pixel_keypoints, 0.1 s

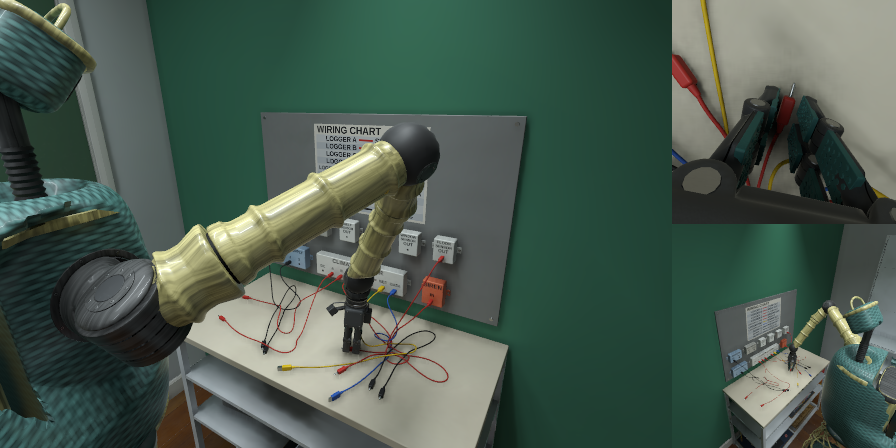R 49 371 1166, -7 93 35, 18 -34 92, 21. Camera 766, -2 -94 -34

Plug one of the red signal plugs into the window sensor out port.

R523630498519686498521673498
